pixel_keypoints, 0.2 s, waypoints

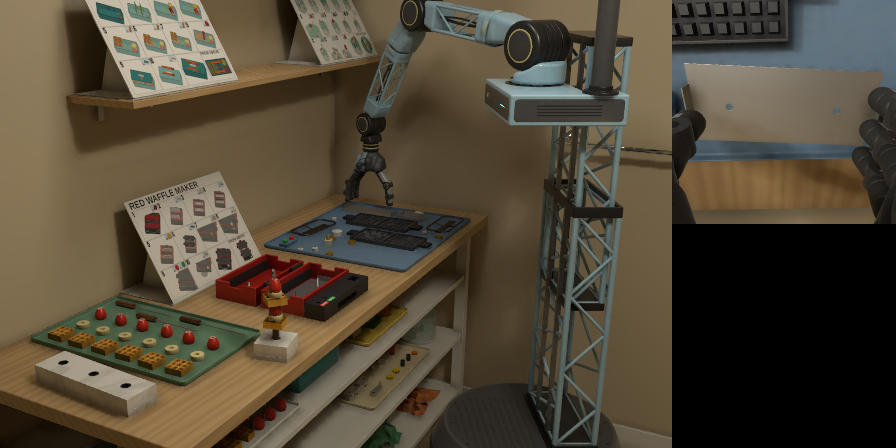R 127 -99 2934, 0 96 29, -84 -16 52, 137, tips 0 -82 176, 30 79 178, 0 79 178, -30 79 178. Camera 825, 0 -96 -29

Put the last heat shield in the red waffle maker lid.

R533417501552468500514458502t500495500i500505500m500506500r500505500
